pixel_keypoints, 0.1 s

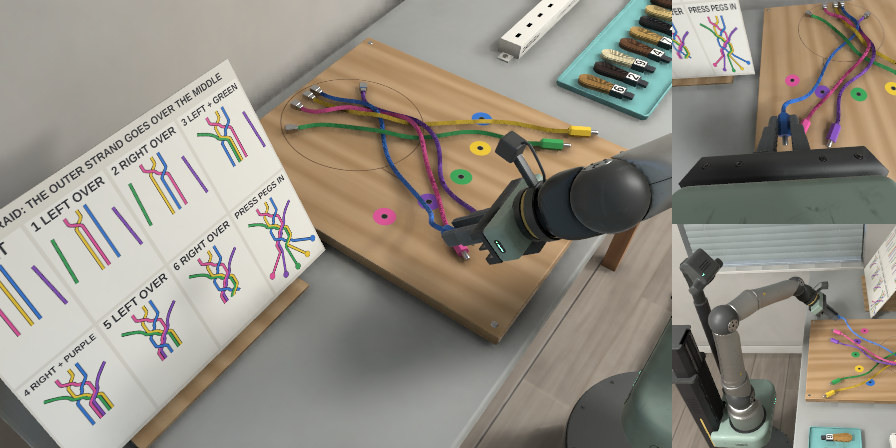R 158 10 897, -56 17 81, 59 -61 54, 17. Camera 751, 0 -66 -75

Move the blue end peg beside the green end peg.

R728432491648480493655466484
